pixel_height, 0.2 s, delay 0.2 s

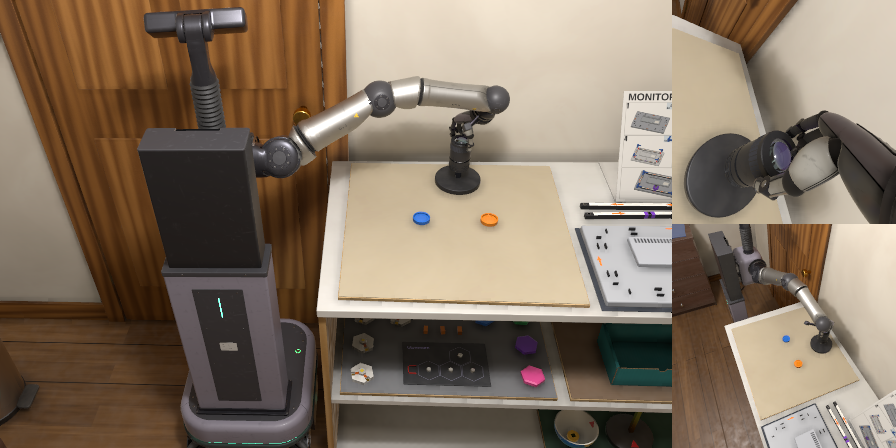R 311 1028 1555, 0 100 0, -51 0 86, 37, tips 12 4 104, 13 72 105, 5 36 62, -8 34 55. Base. Camera 1174, -2 64 76, 100 3 0

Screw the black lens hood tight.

R460141146500599499483t503518499i501486499m500500495r500500497 B500500500
